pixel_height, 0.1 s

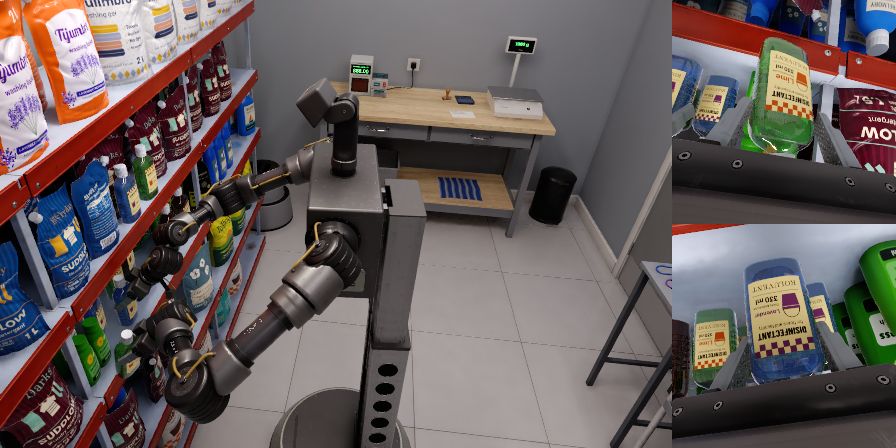R -599 1049 1098, -71 70 -2, 3 0 -100, 70. L -512 1049 902, -73 68 7, -10 0 -100, 73. Base. Camera 1154, 2 56 82, 100 -4 0

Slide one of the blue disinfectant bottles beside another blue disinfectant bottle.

R123297106500500500491 L130347106500500500492 B500500500
